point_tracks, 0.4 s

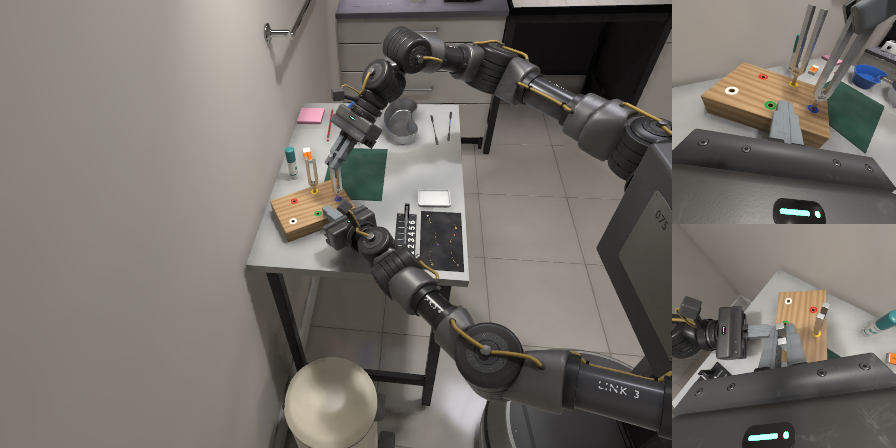R -7 -140 1031, -53 81 24, -60 -56 57, 9. L -18 -30 1075, -52 -40 76, 83 -45 33, 0. Camera 804, -8 -69 -72
0: (360.8, 115.5, 1.002)
1: (335.9, 164.6, 1.022)
2: (328.4, 158.5, 1.039)
10: (355.2, 231.1, 0.984)
11: (330.8, 208.5, 1.079)
12: (323.8, 212.2, 1.072)

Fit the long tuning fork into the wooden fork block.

0: (360.6, 116.0, 1.004)
1: (340.8, 169.0, 1.013)
2: (323.5, 155.1, 1.051)
10: (355.0, 231.7, 0.986)
11: (330.8, 209.4, 1.081)
12: (323.8, 213.1, 1.074)
